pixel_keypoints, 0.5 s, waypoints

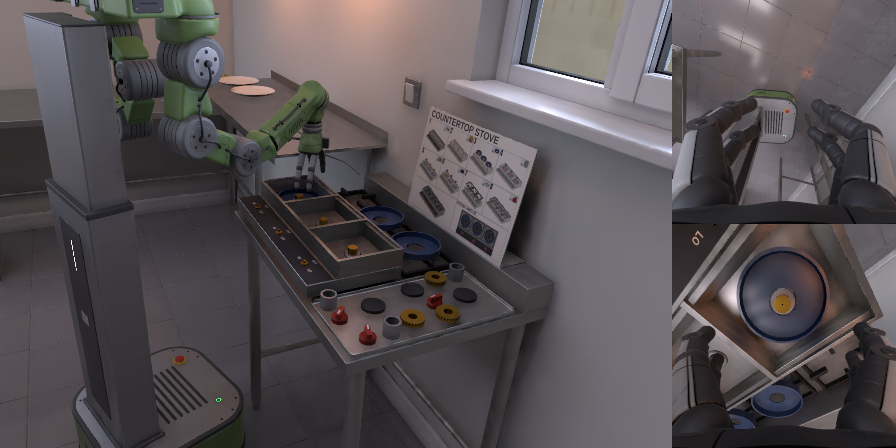R -79 -140 1676, -5 90 43, 22 -41 88, 126, tips 18 -83 142, 18 83 141, -18 83 141, -18 -83 141. L -783 -235 1811, -5 90 43, 69 -28 67, 60, tips 18 38 147, 18 -38 146, -18 -38 146, -18 38 146. Base. Camera 728, 5 -90 -43

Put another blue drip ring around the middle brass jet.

R536386480527455480538430481t500500500i500500500m500500500r500499499 L260340500279389502253397498t500500500i500499501m500499501r500501501 B500500500
